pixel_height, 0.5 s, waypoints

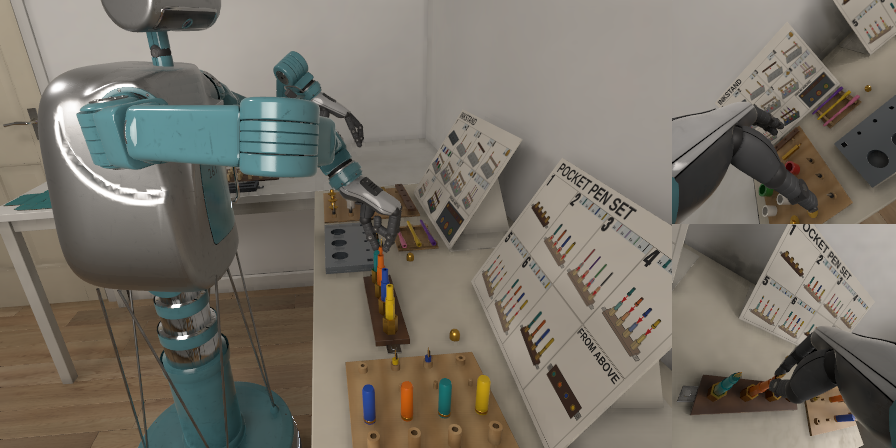R 63 373 741, 0 100 0, 88 0 -47, 0, tips 15 36 124, 16 55 125, 7 45 62. L -14 267 1147, 0 100 0, -100 0 -3, 96, tips 15 12 123, 21 -106 124, 4 -106 125. Base. Camera 492, -3 40 92, 100 7 0

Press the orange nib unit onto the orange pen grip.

R381246115500500500501t501510497i502490496m500500500 L336143225500500500500 B500500500
